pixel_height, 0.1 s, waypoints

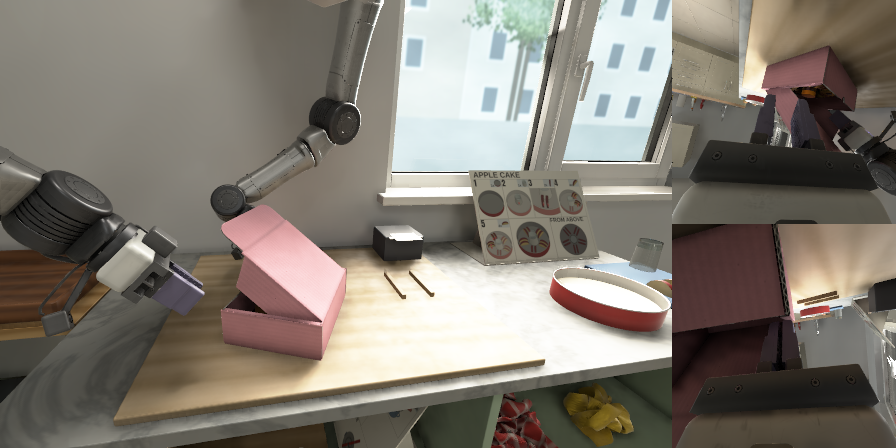R -100 274 647, 78 61 -17, 21 0 98, 3. L -201 228 384, 64 73 24, -44 9 89, 23. Base. Camera 378, 1 29 96, 100 -3 0

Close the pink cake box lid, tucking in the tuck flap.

R287253105500499502501 L188287160501467495500 B500500500
